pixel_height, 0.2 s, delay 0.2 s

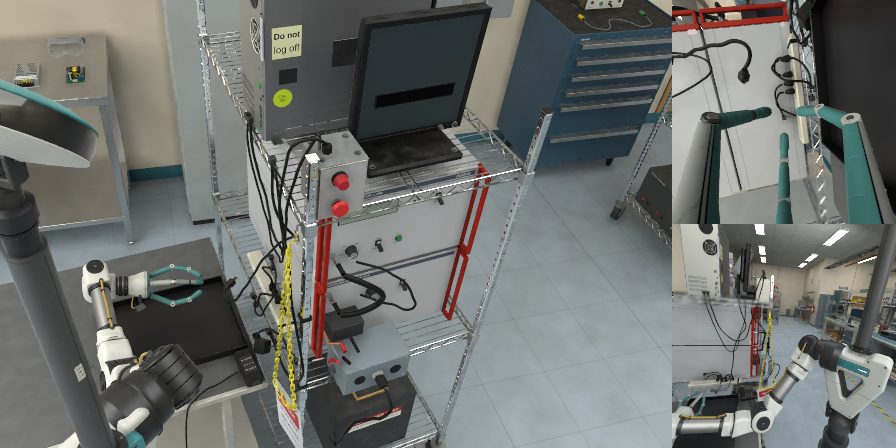R -326 1485 1339, 96 14 23, -25 79 56, 44, tips 0 -28 199, 25 14 200, -25 15 200. Base. Camera 1608, 4 67 74, 100 -6 0

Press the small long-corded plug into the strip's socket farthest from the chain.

R202289158520474486476t500511497i486492496m514492496 B500500500
